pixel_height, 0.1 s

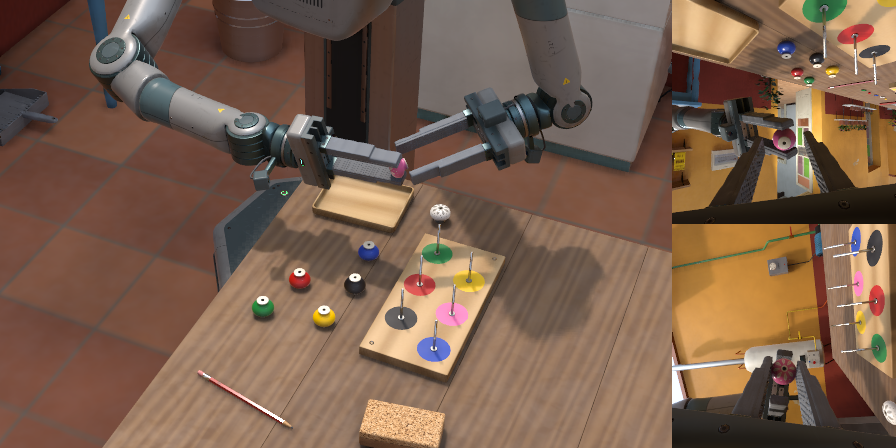R 96 1076 1368, 90 -10 -43, 21 95 21, 33. L 121 1068 1376, -93 26 -27, 31 14 -94, 56. Camera 1250, 0 66 75, 100 0 0

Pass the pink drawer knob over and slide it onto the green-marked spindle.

R394167174500500500486 L399164177500500500500
